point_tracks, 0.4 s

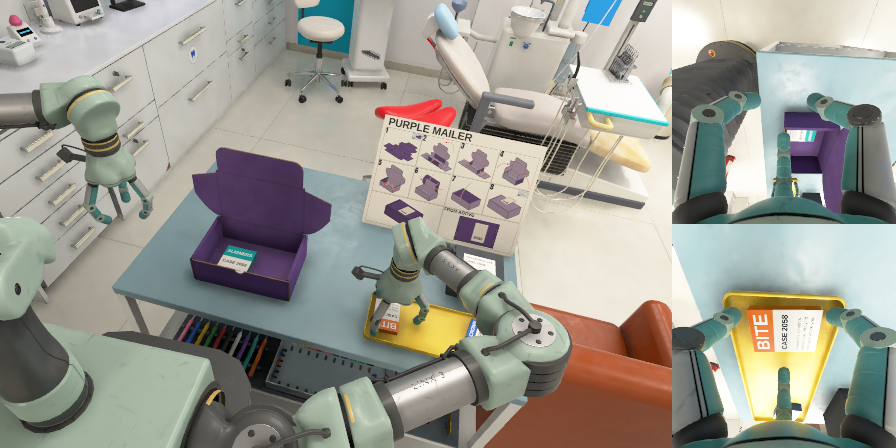R 123 202 939, -9 72 69, 65 -48 59, 104, tips 0 -60 146, 51 30 146, -52 30 147. L -438 -31 864, -9 72 69, -32 -68 66, 60, tips 0 38 147, 33 -19 147, -33 -19 147. Base. Camera 809, 9 -72 -69
0: (400.0, 279.3, 0.857)
1: (373.0, 329.9, 0.903)
2: (404.7, 296.7, 0.976)
3: (0.000, -0.060, 0.146)
4: (0.051, 0.030, 0.146)
5: (-0.052, 0.030, 0.147)
10: (107.4, 160.4, 0.782)
11: (124.4, 195.6, 0.891)
12: (123.7, 220.9, 0.838)
13: (0.000, 0.038, 0.147)
14: (0.033, -0.019, 0.147)
15: (-0.033, -0.019, 0.147)
base: (0.000, 0.000, 0.000)

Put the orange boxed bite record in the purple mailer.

0: (399.7, 280.7, 0.860)
1: (374.1, 329.5, 0.910)
2: (403.2, 299.0, 0.977)
3: (0.000, -0.054, 0.146)
4: (0.047, 0.027, 0.146)
5: (-0.048, 0.028, 0.147)
10: (107.3, 160.4, 0.782)
11: (124.3, 195.6, 0.891)
12: (123.6, 220.9, 0.838)
14: (0.034, -0.020, 0.147)
